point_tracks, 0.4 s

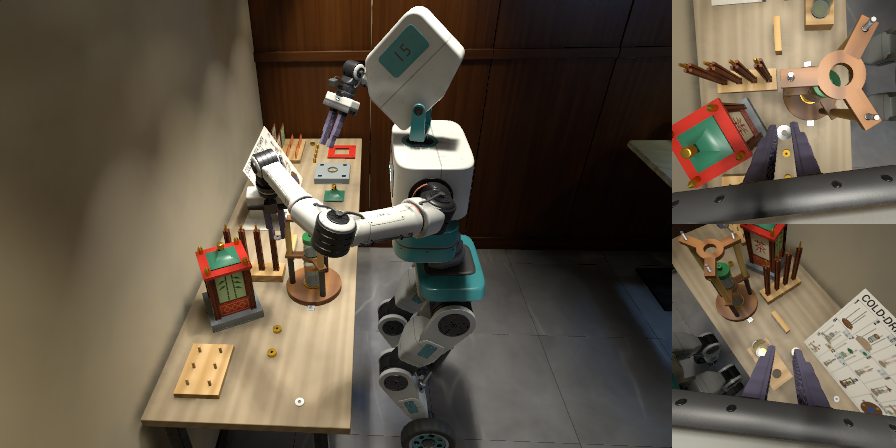R -31 -285 1659, -35 91 22, -66 -41 63, 28. L -170 28 1369, 2 70 72, 100 -4 1, 21. Base. Camera 1060, -3 -83 -56
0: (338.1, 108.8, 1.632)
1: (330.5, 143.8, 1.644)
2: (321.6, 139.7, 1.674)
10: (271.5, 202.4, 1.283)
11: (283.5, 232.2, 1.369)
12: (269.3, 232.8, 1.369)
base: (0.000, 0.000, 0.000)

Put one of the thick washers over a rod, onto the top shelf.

0: (338.1, 108.9, 1.633)
1: (330.5, 143.9, 1.644)
2: (321.6, 139.8, 1.674)
10: (276.9, 177.9, 1.305)
11: (287.1, 208.9, 1.391)
12: (277.5, 208.9, 1.393)
